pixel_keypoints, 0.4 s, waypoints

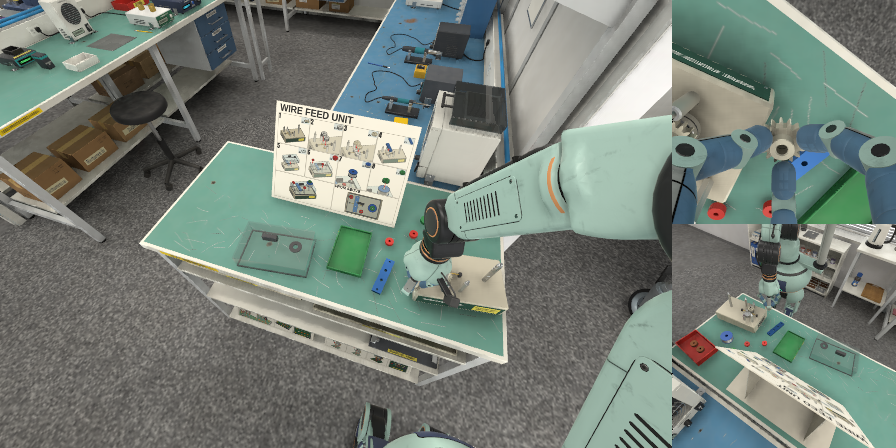R 188 138 646, -1 57 82, -97 -20 13, 21, tips 0 -18 145, 17 9 145, -17 9 145. Base. Camera 1525, 0 -58 -82

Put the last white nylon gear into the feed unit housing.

R627508496612551498602548495t500506497i492496496m508496496
